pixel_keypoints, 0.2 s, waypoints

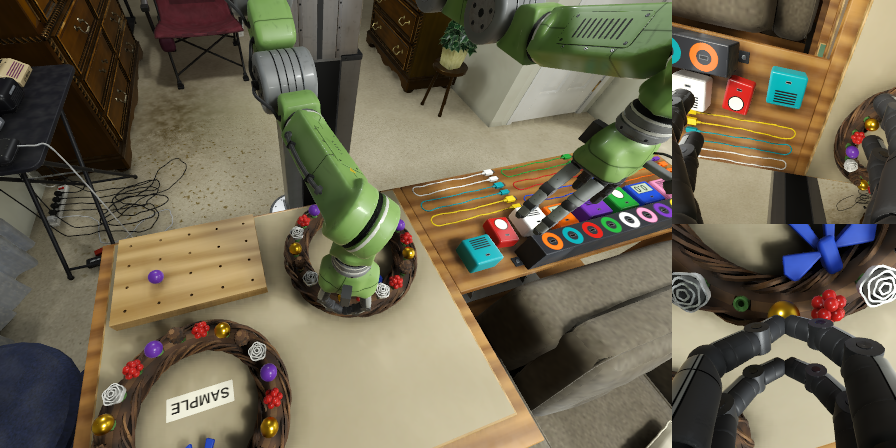R 15 141 561, -6 59 81, 99 16 -5, 0, tips 18 -5 147, 18 7 146, -18 6 145, -18 -6 146. L 383 -33 510, -6 58 81, -88 36 -32, 126, tips 18 74 147, 18 -74 147, -18 -74 147, -18 74 147. Base. Camera 627, 6 -59 -81

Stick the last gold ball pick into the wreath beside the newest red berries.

R513570520500611516513614516t500509496i500488495m500490495r500510495 L781387499694493499749450499 B500500500
